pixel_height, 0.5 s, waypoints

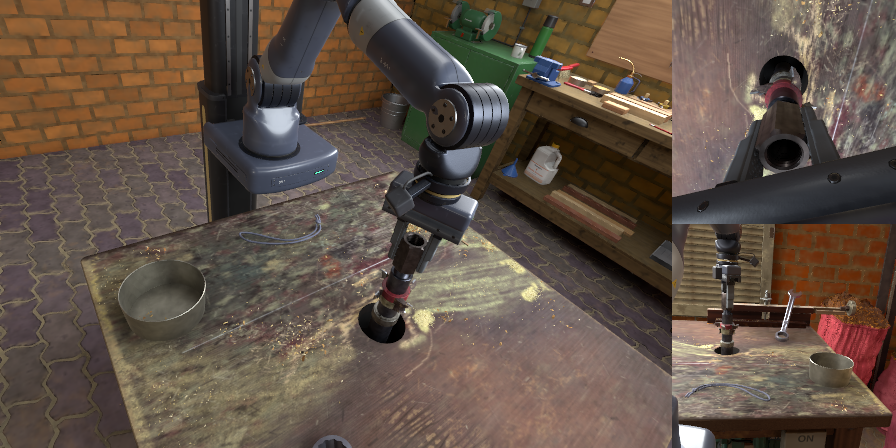R 171 363 396, 0 100 0, -87 0 50, 35. Camera 529, 10 62 78, 99 -16 0

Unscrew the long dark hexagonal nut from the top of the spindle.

R407256166500406500465
